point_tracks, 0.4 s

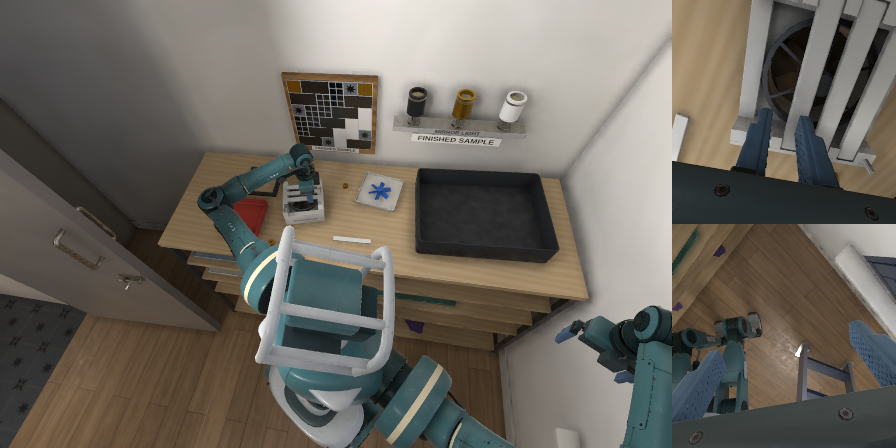R 537 281 695, 7 54 84, 74 53 -41, 110. L -95 -102 1213, 8 54 84, -6 -83 55, 22. Base. Camera 1055, -7 -54 -84
0: (627.3, 342.3, 0.594)
1: (557.7, 335.4, 0.721)
2: (623.0, 378.2, 0.668)
10: (304.4, 173.5, 1.113)
11: (309.2, 190.9, 1.225)
12: (309.5, 199.8, 1.202)
base: (0.000, 0.000, 0.000)

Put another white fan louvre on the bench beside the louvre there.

0: (627.3, 342.4, 0.594)
1: (557.7, 335.5, 0.721)
2: (623.0, 378.2, 0.668)
10: (301.1, 172.1, 1.124)
11: (306.1, 189.4, 1.236)
12: (306.4, 198.2, 1.213)
